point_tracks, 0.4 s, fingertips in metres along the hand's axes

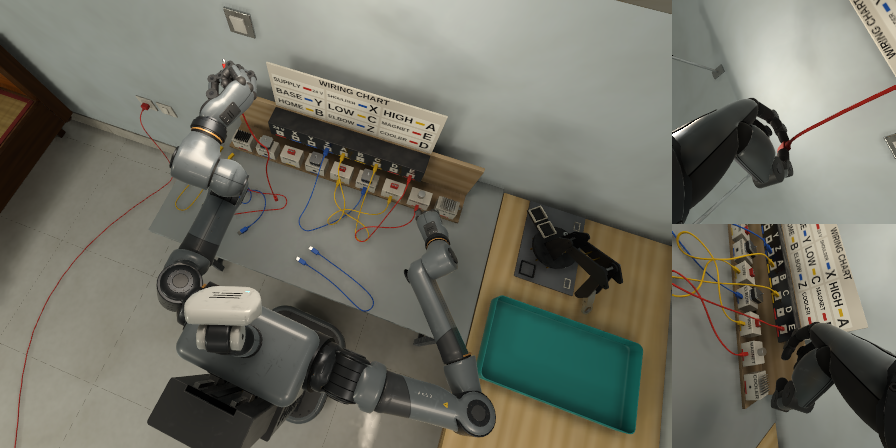R 295 3 1168, 43 -3 90, -40 -90 16, 16, tips 17 24 108, 26 69 109, 6 44 74, -13 40 66. L -217 -312 765, -30 -89 35, -93 36 11, 1, tips 16 -32 108, 25 -55 110, 6 -46 63, -14 -43 56. Base. Camera 2108, 0 -34 -94
0: (422.3, 225.4, 1.060)
1: (433.4, 229.3, 1.165)
2: (428.3, 218.8, 1.171)
3 thumb: (0.017, 0.024, 0.108)
4 index: (0.026, 0.069, 0.109)
5 middle: (0.006, 0.044, 0.074)
6 ring: (-0.013, 0.040, 0.066)
10: (240.1, 115.1, 0.723)
11: (222.5, 70.4, 0.767)
12: (232.0, 66.1, 0.764)
13 thumb: (0.016, -0.032, 0.108)
14 index: (0.025, -0.055, 0.110)
15 middle: (0.006, -0.046, 0.063)
16 ring: (-0.014, -0.043, 0.056)
base: (0.000, 0.000, 0.000)

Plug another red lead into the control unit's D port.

0: (422.3, 225.4, 1.060)
1: (433.5, 229.4, 1.165)
2: (428.3, 218.8, 1.171)
4 index: (0.026, 0.068, 0.109)
10: (240.1, 115.1, 0.724)
11: (222.8, 70.3, 0.767)
12: (231.7, 66.3, 0.764)
13 thumb: (0.018, -0.041, 0.104)
14 index: (0.024, -0.046, 0.105)
15 middle: (0.006, -0.045, 0.063)
16 ring: (-0.013, -0.042, 0.057)
